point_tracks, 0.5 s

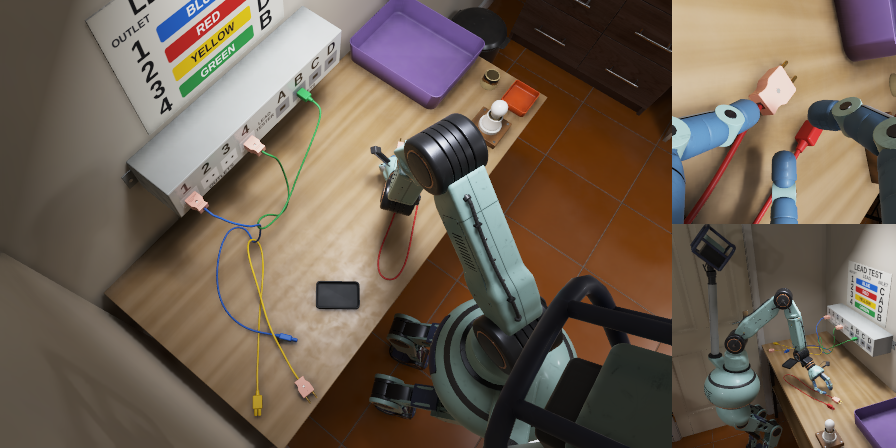R 184 -184 1326, 16 -49 86, 93 -21 -30, 37, tips 0 -27 147, 22 13 146, -23 13 146. Base. Camera 1978, 4 -39 -92
0: (400.3, 173.3, 1.223)
1: (392.3, 158.2, 1.334)
2: (412.5, 152.9, 1.317)
3: (0.000, -0.027, 0.147)
4: (0.022, 0.013, 0.146)
5: (-0.023, 0.013, 0.146)
base: (0.000, 0.000, 0.000)

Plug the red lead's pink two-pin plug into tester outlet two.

0: (399.8, 169.7, 1.264)
1: (391.7, 152.8, 1.372)
2: (411.4, 147.3, 1.354)
4: (0.023, 0.013, 0.146)
5: (-0.023, 0.014, 0.146)
